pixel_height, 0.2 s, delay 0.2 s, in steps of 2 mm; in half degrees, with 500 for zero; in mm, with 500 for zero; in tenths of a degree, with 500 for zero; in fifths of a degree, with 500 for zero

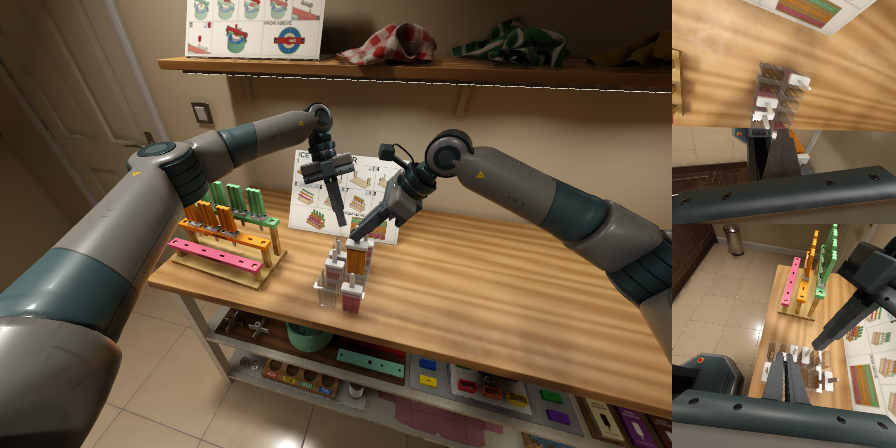R 48 379 461, -56 81 15, 26 0 97, 5. L 15 407 547, 26 88 -40, 96 -22 15, 0. Base. Head 14 37. Camera 1489, 0 60 80, 100 0 0

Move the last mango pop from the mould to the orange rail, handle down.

R364207581511502545495 L332189577506500429569 B500500500 E500501
